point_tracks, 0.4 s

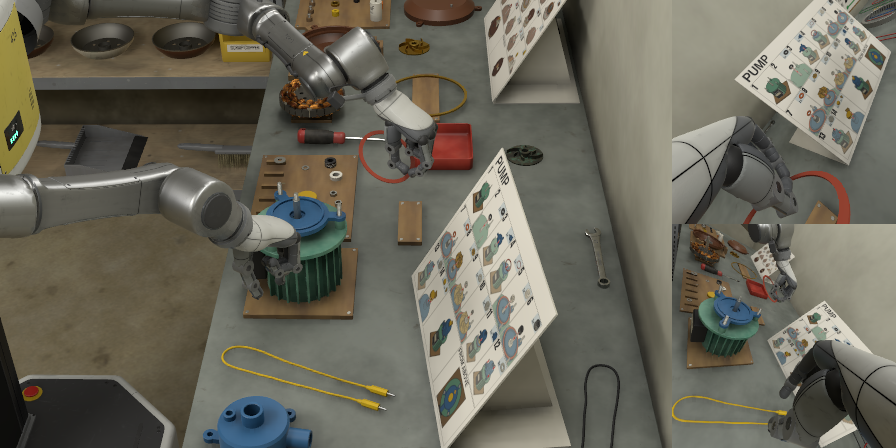R -99 86 1616, 4 81 59, 75 -41 51, 14, tips 15 29 134, 16 72 135, 7 47 80, -11 43 72. L 131 -90 1959, 5 81 59, -87 -25 41, 0, tips 18 -43 122, 19 -57 124, 7 -48 68, -11 -46 61. Base. Camera 1246, -4 -81 -59
0: (260.9, 215.1, 1.545)
1: (258.4, 286.7, 1.607)
2: (276.4, 276.6, 1.624)
3: (0.015, 0.029, 0.134)
4: (0.016, 0.072, 0.135)
5: (0.007, 0.047, 0.080)
6: (-0.011, 0.043, 0.072)
10: (408.0, 113.6, 1.888)
11: (403.7, 170.7, 1.963)
12: (413.9, 173.3, 1.955)
13: (0.018, -0.043, 0.122)
14: (0.019, -0.057, 0.124)
15: (0.007, -0.048, 0.068)
16: (-0.011, -0.046, 0.061)
base: (0.000, 0.000, 0.000)

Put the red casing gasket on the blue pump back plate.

0: (260.9, 214.9, 1.545)
1: (258.4, 286.6, 1.607)
2: (276.4, 276.4, 1.624)
4: (0.016, 0.071, 0.135)
10: (375.8, 98.7, 1.816)
11: (372.4, 158.1, 1.893)
12: (381.9, 161.6, 1.883)
13: (0.019, -0.047, 0.120)
14: (0.020, -0.050, 0.120)
15: (0.007, -0.048, 0.069)
16: (-0.011, -0.045, 0.061)
